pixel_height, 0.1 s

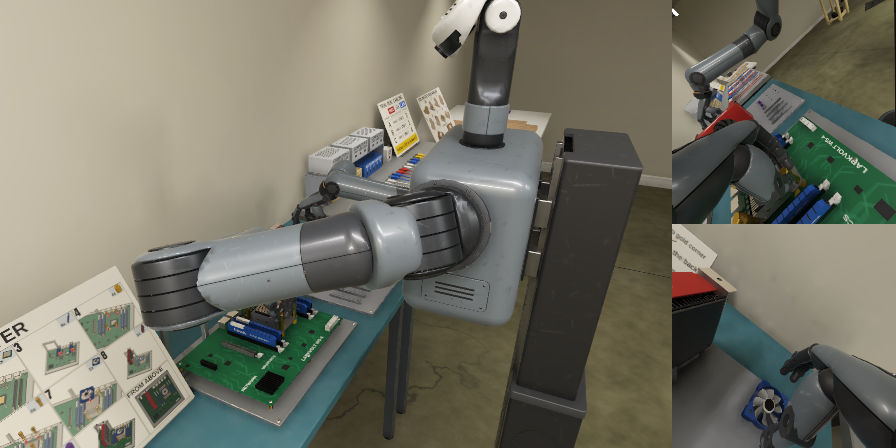R -83 648 1331, 0 100 -1, -89 0 45, 76, tips 17 0 123, 28 93 125, 6 93 125, -13 41 67. L -125 626 854, -1 100 0, -58 -1 -81, 5, tips 17 -36 123, 25 -58 125, 6 -58 124, -13 -42 57. Base. Camera 702, 0 43 90, 100 0 0

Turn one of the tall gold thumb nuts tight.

R309228054500500500501t500500501i500500500m500500500 L279313076500550499495t500486495i499507498m500507497r500500500 B500500500
